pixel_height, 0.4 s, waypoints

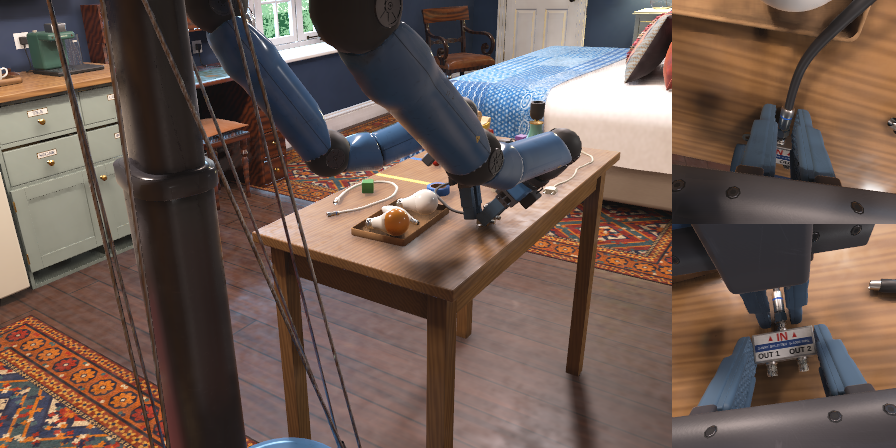R 318 527 1308, -51 77 39, 61 0 79, 54. L 285 533 1334, 12 98 -18, 61 7 79, 17. Base. Camera 559, -2 38 93, 100 5 0

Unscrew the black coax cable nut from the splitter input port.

R489212032500500500490 L472213024542500468500 B500500500
